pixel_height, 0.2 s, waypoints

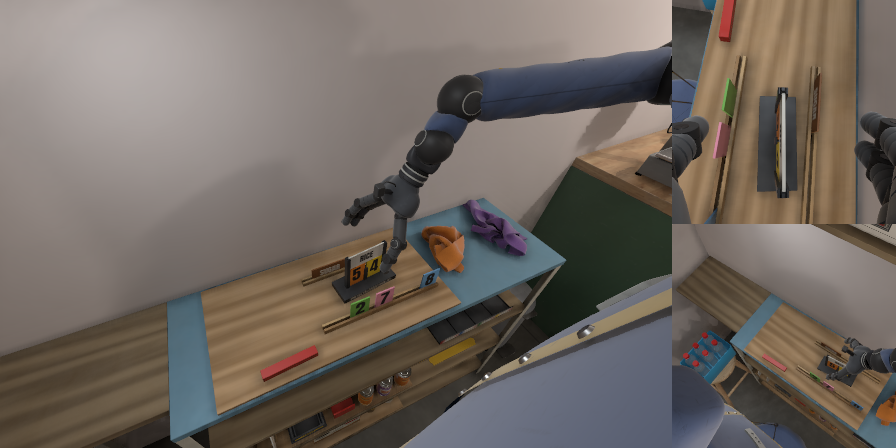R 73 523 512, -47 87 -18, -45 -6 89, 141, tips 0 -82 177, 15 81 178, -15 82 179. Camera 701, -1 68 74, 100 1 0

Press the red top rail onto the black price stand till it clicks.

R357245191502483494504t500498499i500501500m500501500
